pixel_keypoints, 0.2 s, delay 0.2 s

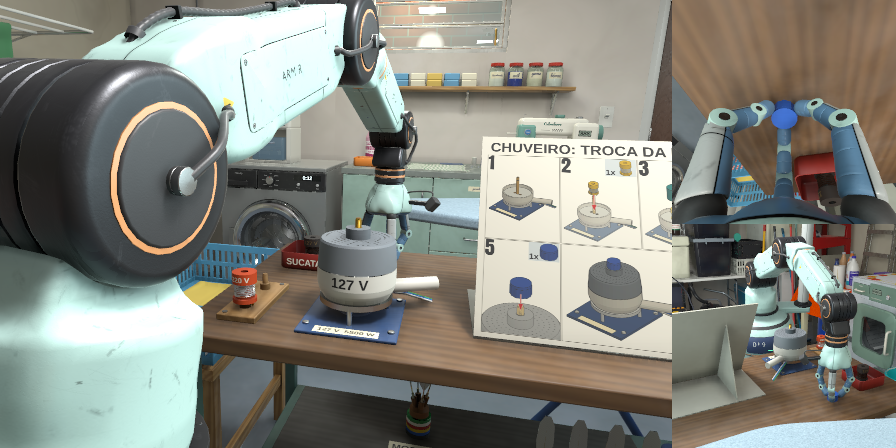R 102 64 938, -2 98 22, -84 10 -54, 28, tips 0 -21 147, 19 11 147, -20 12 146. Base. Camera 1079, 2 -98 -21

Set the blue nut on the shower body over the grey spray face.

R551455499555540494542543504t500509497i489493495m508495497 B500500500
